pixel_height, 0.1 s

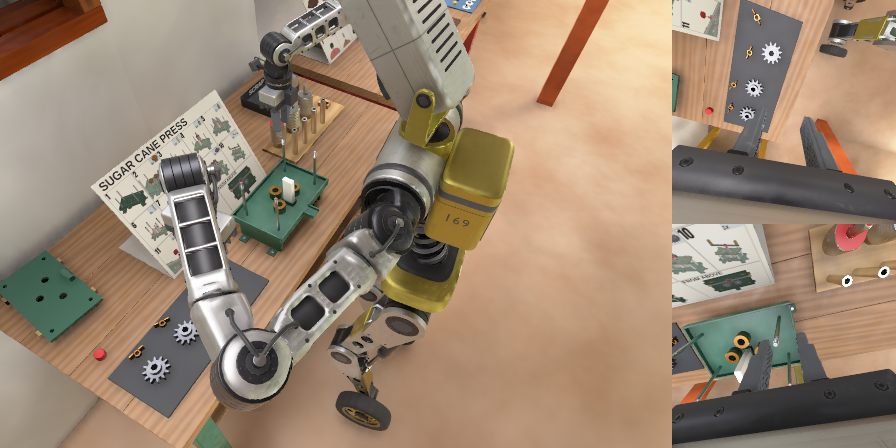R -109 743 913, 0 100 -1, 47 1 88, 30. L -198 668 436, 0 100 0, 92 0 -40, 42. Base. Camera 975, 4 79 61, 100 -5 0

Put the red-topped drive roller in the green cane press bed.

R278112226501500500500 L209255307 B500500500
